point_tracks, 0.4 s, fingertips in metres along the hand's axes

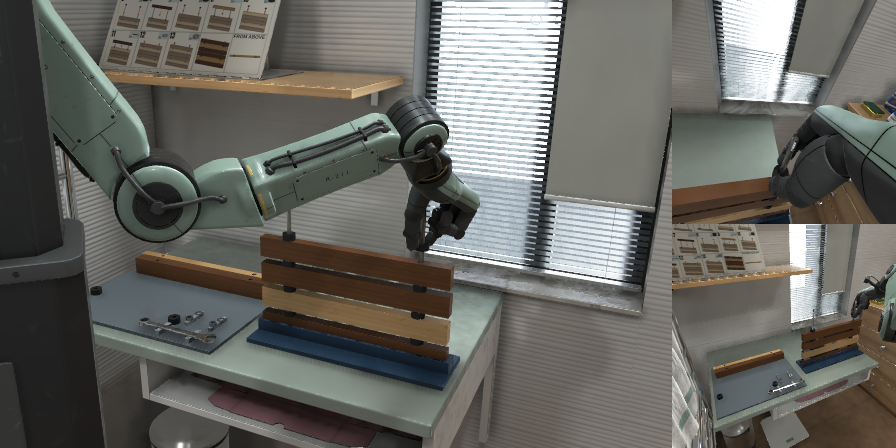R 145 24 1078, -22 79 57, 82 -17 55, 8, tips 20 36 149, 21 73 150, 8 53 80, -13 50 71. Base. Camera 1342, 1 -95 -31
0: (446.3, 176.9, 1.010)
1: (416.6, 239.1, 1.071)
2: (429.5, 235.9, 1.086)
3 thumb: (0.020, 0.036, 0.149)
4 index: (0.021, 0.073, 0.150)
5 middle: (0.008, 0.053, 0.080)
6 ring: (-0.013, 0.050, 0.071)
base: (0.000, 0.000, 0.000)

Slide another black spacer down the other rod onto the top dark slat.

0: (444.9, 190.1, 1.016)
1: (415.6, 251.2, 1.077)
2: (428.9, 247.8, 1.093)
3 thumb: (0.020, 0.035, 0.148)
4 index: (0.021, 0.074, 0.150)
base: (0.000, 0.000, -0.001)
